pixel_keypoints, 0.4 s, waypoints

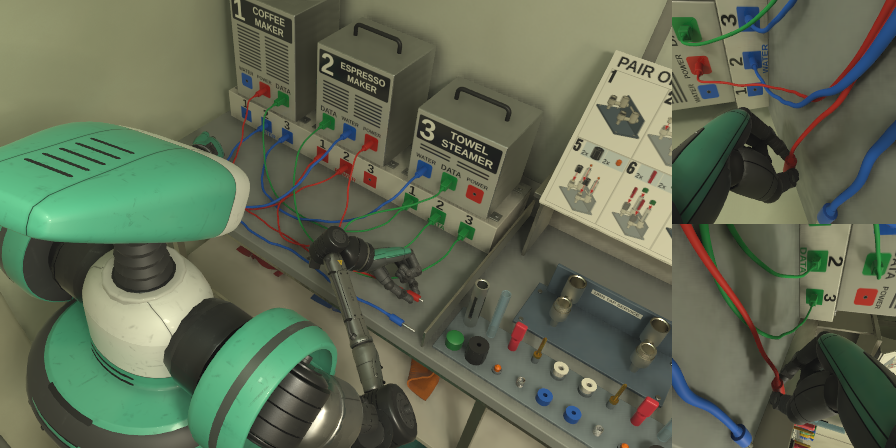R 154 141 1211, 59 80 15, 60 -55 58, 1, tips 15 35 124, 16 59 126, 6 44 67, -10 41 60, -21 40 54. L -350 -156 1480, -63 9 77, -63 53 -57, 3, tips 16 -33 124, 16 -59 125, 6 -44 69, -10 -40 60, -21 -39 54. Base. Camera 983, 4 -71 -71

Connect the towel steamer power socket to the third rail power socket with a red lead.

R540521487572594488577588486t501510497i501488497m500501496r500501497l500501497 L382380488357397490362392487t501492498i501507498m500500496r500499497l500499498 B500500500
